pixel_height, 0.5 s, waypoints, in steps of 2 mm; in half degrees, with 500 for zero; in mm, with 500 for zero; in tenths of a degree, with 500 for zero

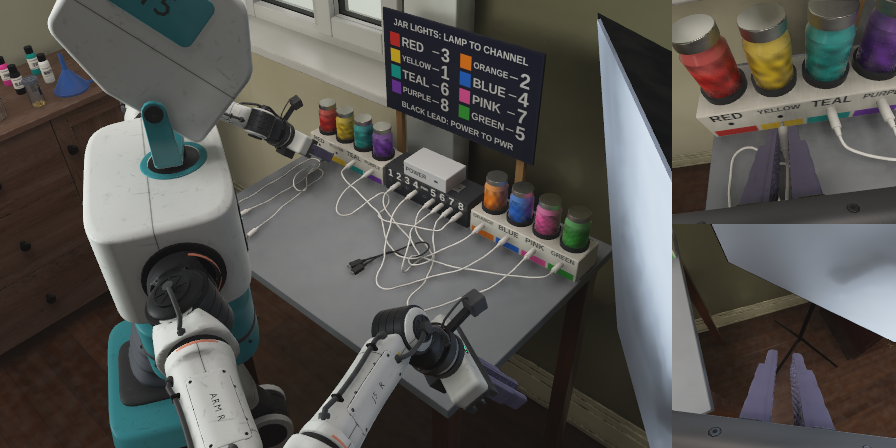R 188 848 632, 62 76 17, 27 0 -96, 17. L -112 971 1503, 52 70 49, 69 0 -73, 11. Base. Camera 1801, -5 62 78, 100 9 0

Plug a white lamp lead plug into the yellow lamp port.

R511392476 L326155412499500500489 B500500500
